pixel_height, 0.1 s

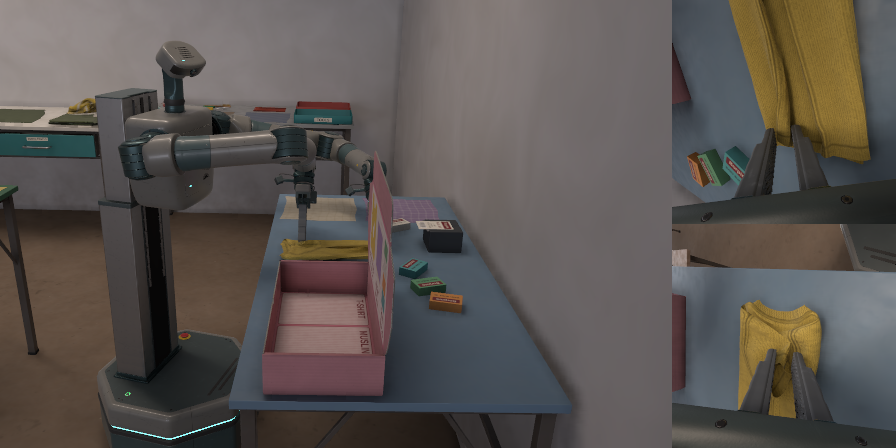R -92 717 1813, 0 83 -56, -1 56 83, 21. L 155 724 1775, 5 81 -59, 2 59 81, 21. Base. Camera 752, 1 34 94, 100 -3 0

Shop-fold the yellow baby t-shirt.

R301233042504500500504 L377241040502500500504
